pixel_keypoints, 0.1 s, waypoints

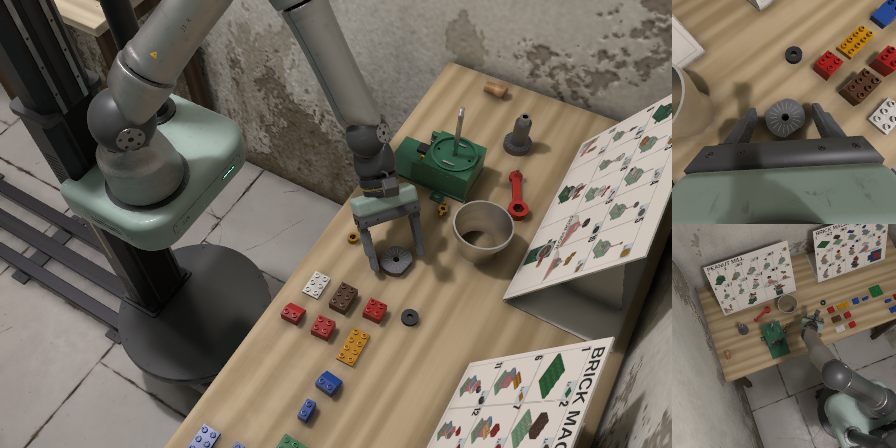R 109 57 1132, 25 94 25, -94 30 -18, 78. Camera 1765, -3 -58 -82

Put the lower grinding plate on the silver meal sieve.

R544452500574539497544554503
